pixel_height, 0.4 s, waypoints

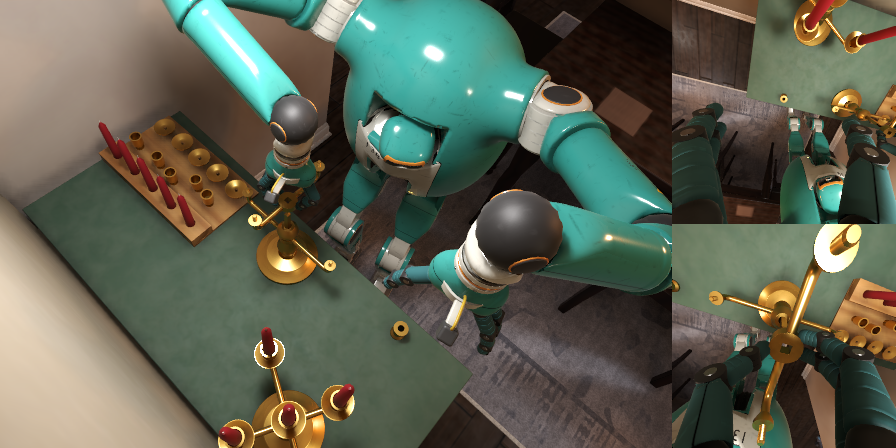R -19 752 450, -3 100 1, -93 -3 36, 29, tips 0 -23 145, 12 23 146, -12 23 146. L 195 572 182, 0 100 0, -85 0 52, 126, tips 0 75 145, 12 -74 147, -12 -74 147. Base. Camera 1014, 9 88 47, 100 -10 0

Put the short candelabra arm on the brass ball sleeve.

R287202258500500500485t500521492i500484495m500482494 L438309442 B500500500
